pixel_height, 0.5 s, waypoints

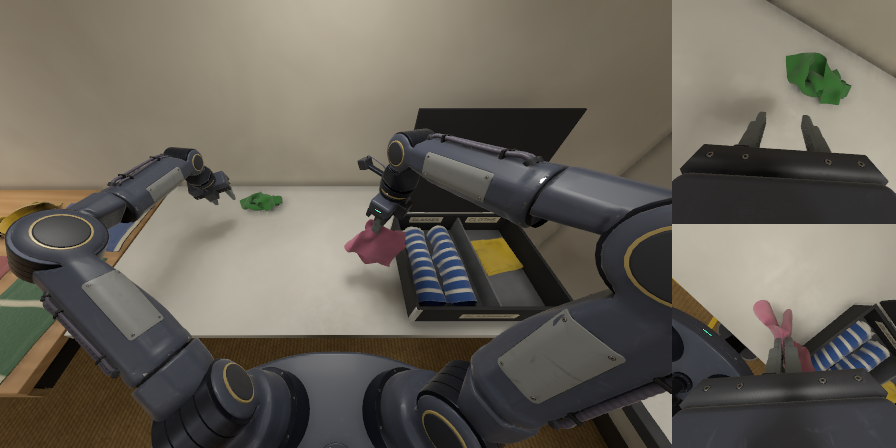R 107 435 370, -13 99 5, 62 4 79, 3. L -396 538 589, -1 93 38, 94 -13 32, 50. Base. Head 0 49. Camera 687, 0 75 66, 100 0 0

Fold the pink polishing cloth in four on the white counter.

R360224251510467523497 L223198148 B500500500 E499500
